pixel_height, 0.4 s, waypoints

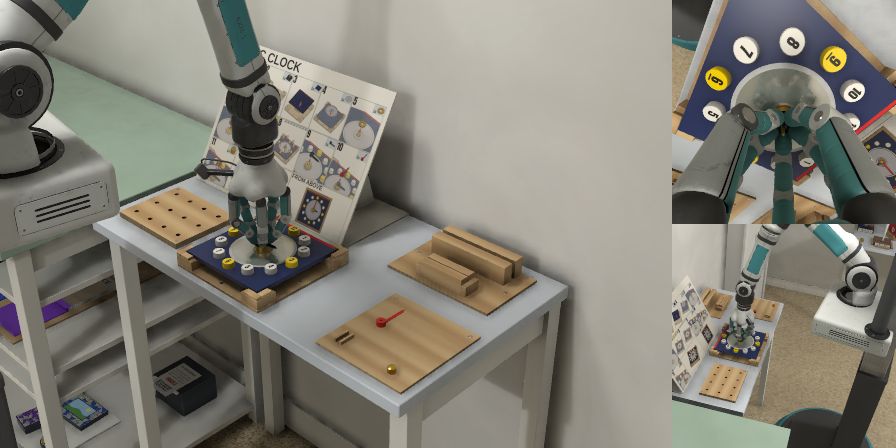R -143 861 1480, 0 100 0, 89 0 45, 10, tips 0 -13 146, 13 -4 146, 7 11 146, -9 11 147, -13 -4 146. Base. Camera 923, -1 49 87, 100 1 0

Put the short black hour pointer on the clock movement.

R260232065500454500503t500498499i502500499m500501500r498501499l498500499 B500500500
